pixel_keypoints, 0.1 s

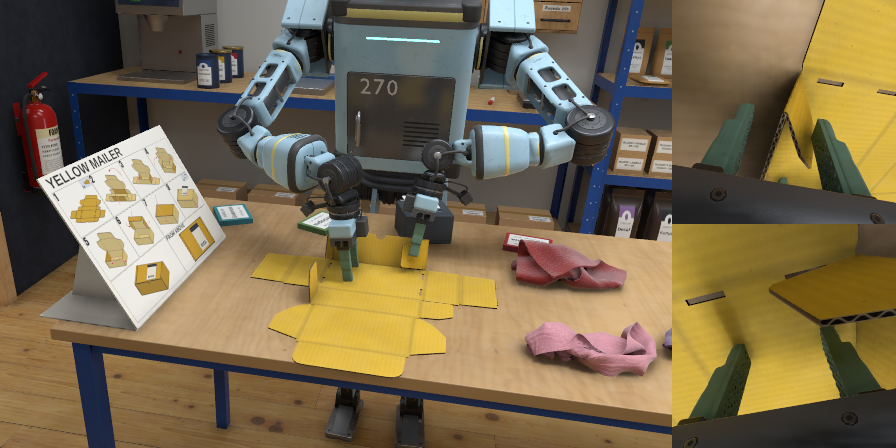R 31 95 1242, 11 93 35, 21 -36 91, 60. L 172 54 1278, -21 96 16, -14 14 -98, 50. Base. Camera 571, 3 -93 -38

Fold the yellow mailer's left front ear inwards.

R508493503509584501517558506 L587458502574539512574535490 B500500500
